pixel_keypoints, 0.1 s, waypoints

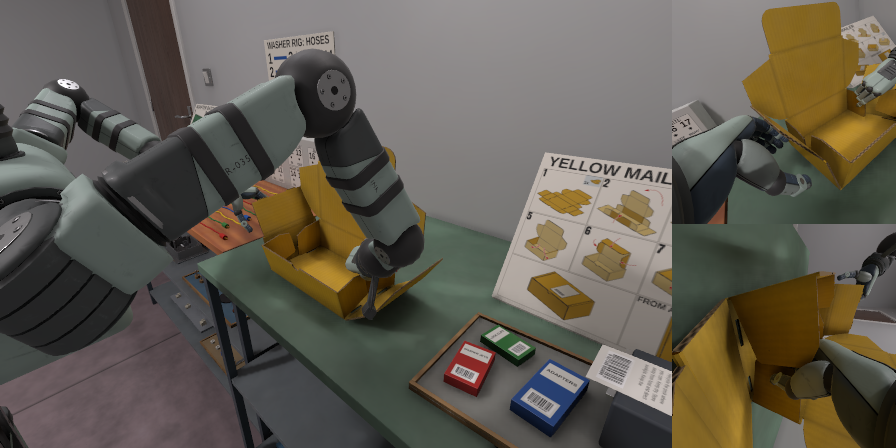R 79 110 771, 48 45 75, -72 -28 63, 0, tips 16 40 103, 13 48 105, 6 38 52, -8 36 47. L -174 -6 875, 50 87 4, -79 47 -38, 51, tips 12 -7 104, 17 -71 106, 3 -71 105, -10 -72 102. Base. Camera 1317, -6 -91 -41

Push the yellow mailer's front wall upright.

R511553505541589504533583504t505535472i510460468m500500501r500499501 L404430446418510479442489474t500500500i501499499m500499500r500500500 B500500499
